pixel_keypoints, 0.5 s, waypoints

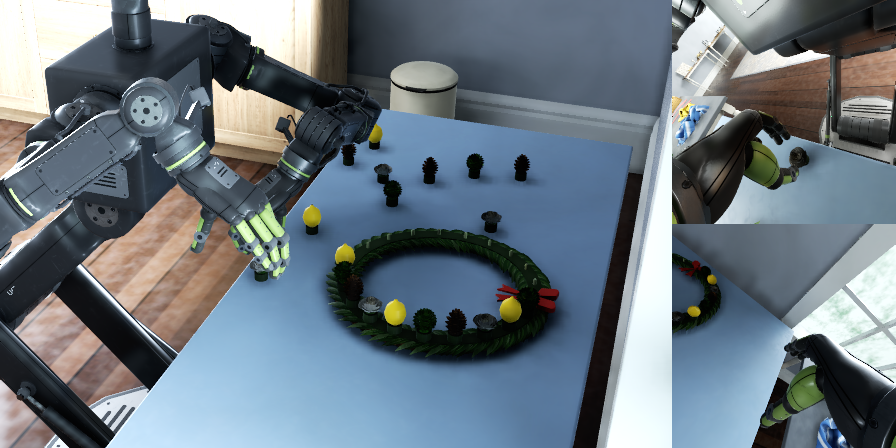R -125 37 1333, -2 87 50, 95 17 -26, 96, tips 15 -12 123, 21 106 124, 4 106 125, -13 107 122, -28 104 102. L -131 30 1790, -2 87 50, 88 -22 41, 42, tips 15 -18 125, 24 -75 125, 6 -75 125, -10 -40 66, -21 -39 60. Base. Camera 1775, 2 -87 -50

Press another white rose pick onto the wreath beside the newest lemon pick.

R400419500362531500444555500 L424464511436549508413558512t500491500i500509500m500508500r500500499l500499500 B500500500
